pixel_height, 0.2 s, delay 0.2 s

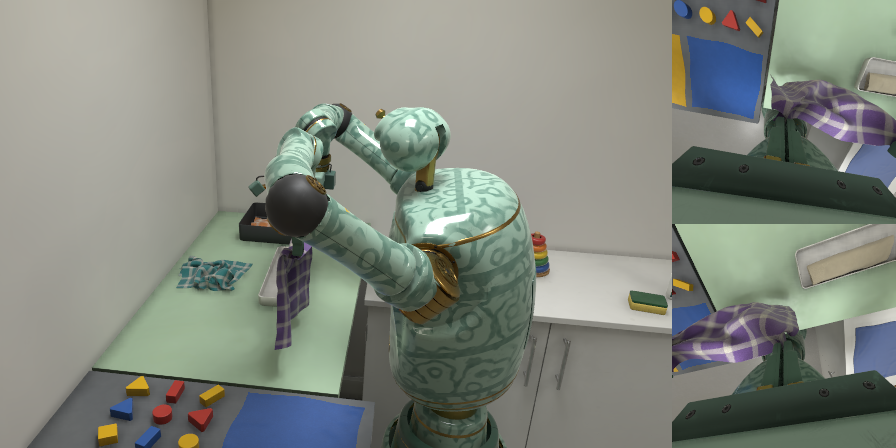R -33 553 1288, 0 100 1, 15 -1 99, 2. L -61 549 1112, -1 100 0, 15 0 99, 2. Base. Camera 857, 1 40 91, 100 -3 0

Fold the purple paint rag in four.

R317220295500500500498 L300252299500500500499 B500500500
